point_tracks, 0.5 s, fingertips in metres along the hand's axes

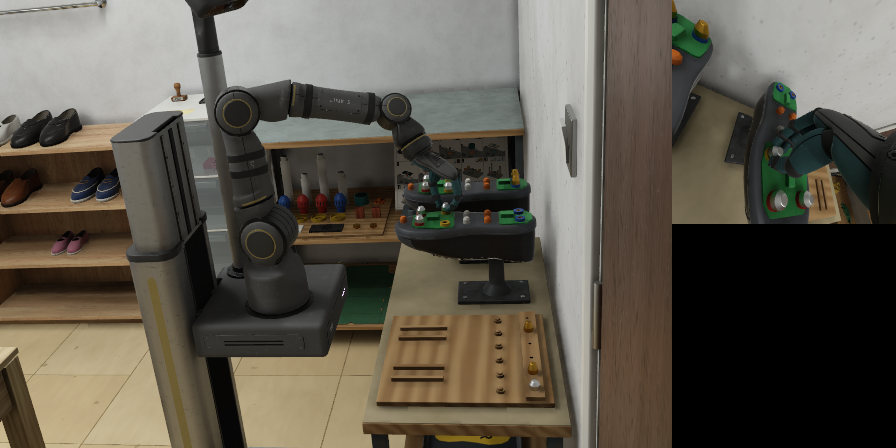R 224 -40 1613, 9 92 38, 78 17 -60, 12, tips 11 26 104, 20 50 105, 6 51 105. Base. Camera 790, -11 -92 -38
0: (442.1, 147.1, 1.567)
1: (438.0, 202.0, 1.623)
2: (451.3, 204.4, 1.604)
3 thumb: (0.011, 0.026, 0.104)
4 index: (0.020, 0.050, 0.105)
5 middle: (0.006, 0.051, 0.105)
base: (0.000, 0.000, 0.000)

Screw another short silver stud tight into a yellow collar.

0: (441.4, 145.2, 1.567)
1: (443.9, 199.9, 1.621)
2: (445.8, 203.3, 1.603)
3 thumb: (0.013, 0.033, 0.103)
4 index: (0.019, 0.045, 0.103)
5 middle: (0.005, 0.045, 0.104)
